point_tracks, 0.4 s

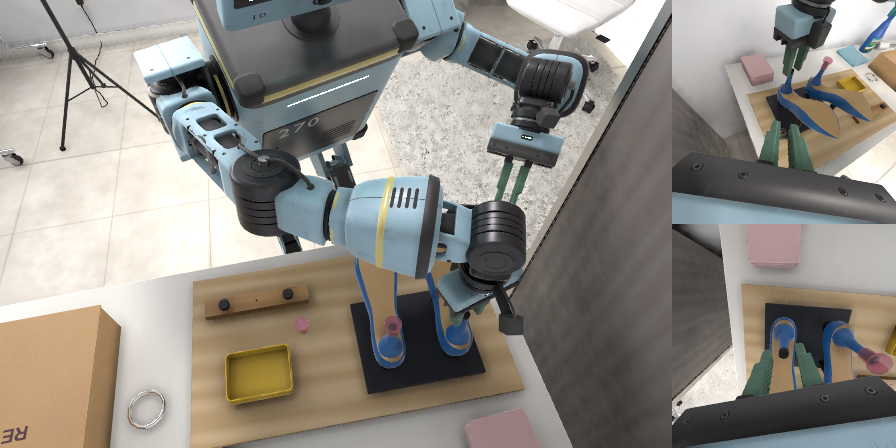R 208 140 746, 5 59 81, -89 39 -23, 32. L 291 -41 804, -29 95 10, -91 -30 29, 12. Base. Camera 878, -5 -59 -81
0: (480.8, 272.9, 0.649)
1: (478.9, 303.9, 0.752)
2: (452.0, 318.0, 0.740)
10: (527.3, 131.2, 0.792)
11: (495.0, 196.5, 0.809)
12: (514.0, 201.9, 0.800)
base: (0.000, 0.000, 0.000)

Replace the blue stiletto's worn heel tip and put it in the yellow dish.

0: (481.1, 272.2, 0.648)
1: (484.4, 300.6, 0.753)
2: (446.8, 320.3, 0.736)
10: (527.2, 131.3, 0.793)
11: (498.5, 197.7, 0.807)
12: (510.3, 201.0, 0.802)
